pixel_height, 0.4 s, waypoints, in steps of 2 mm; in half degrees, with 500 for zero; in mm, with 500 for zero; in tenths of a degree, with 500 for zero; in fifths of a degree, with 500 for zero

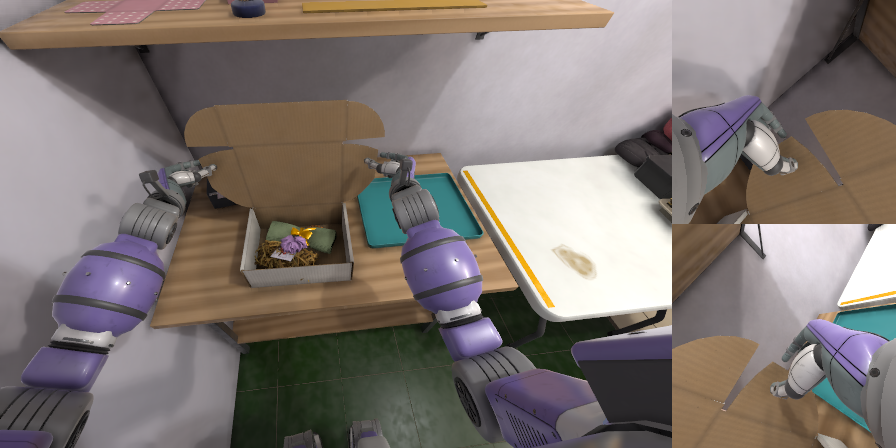R 103 406 528, -63 21 74, 77 15 62, 24, tips 15 20 125, 15 74 126, 6 43 75, -10 40 66. L -319 404 497, 51 21 84, 86 -15 -49, 24, tips 15 -20 125, 15 -74 126, 6 -43 74, -10 -40 66. Base. Head -9 52. Camera 1423, 0 78 62, 100 0 0

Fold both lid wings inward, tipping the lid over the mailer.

R368156509500500500501t500500500i500500500m500500500r500500499 L210163510501499501501t500500500i500500500m500500500r500500499 B500501500 E501500
